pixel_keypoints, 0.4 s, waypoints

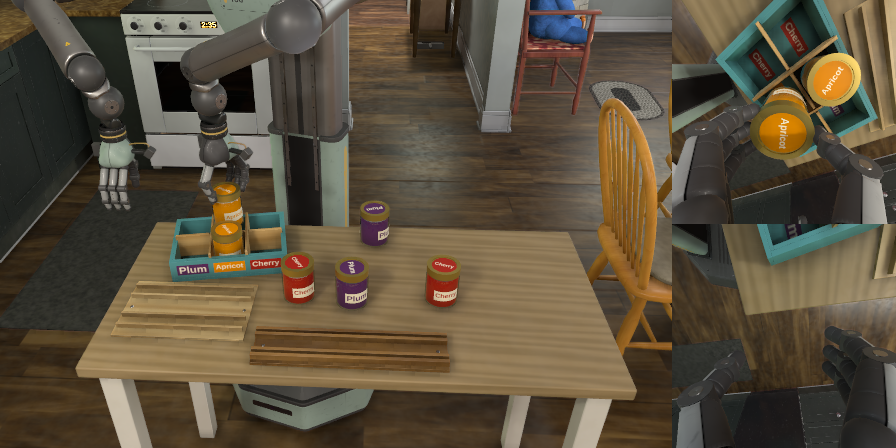R -513 -77 1526, 2 84 54, -11 54 -83, 91, tips 0 -55 145, 23 54 146, 0 53 147, -23 54 147. L -265 -82 1481, 4 82 57, -56 49 -67, 64, tips 0 39 145, 23 -35 146, 0 -42 146, -23 -36 147. Base. Camera 1703, -2 -84 -55

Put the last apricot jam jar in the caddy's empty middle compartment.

R281386500301434502282470498t500500500i500500500m500500500r500500500 L383406518380481520400461513t500463488i500519496m500525496r500520496 B500500500
